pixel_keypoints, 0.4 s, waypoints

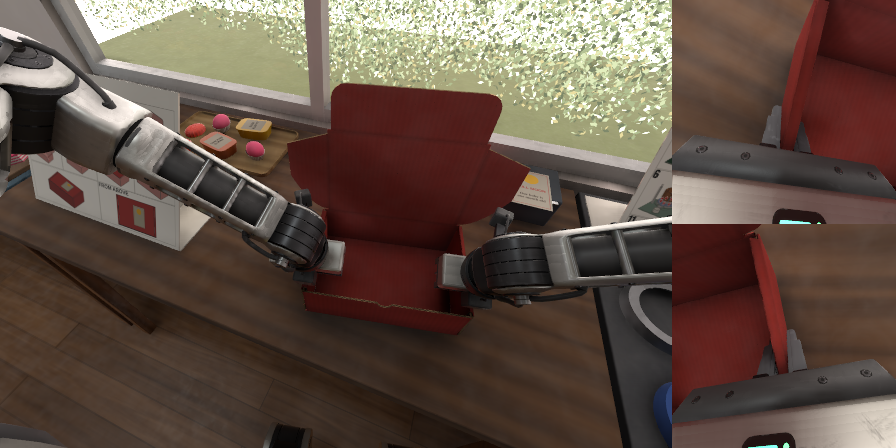R 214 105 531, 7 29 96, 99 13 -11, 10. L -37 82 566, 6 33 94, 99 12 -11, 10. Base. Head 8 50. Camera 502, 0 -65 -76

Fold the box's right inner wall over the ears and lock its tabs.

R637586555606596541620598543 L470551531486571527474569526 B499500500
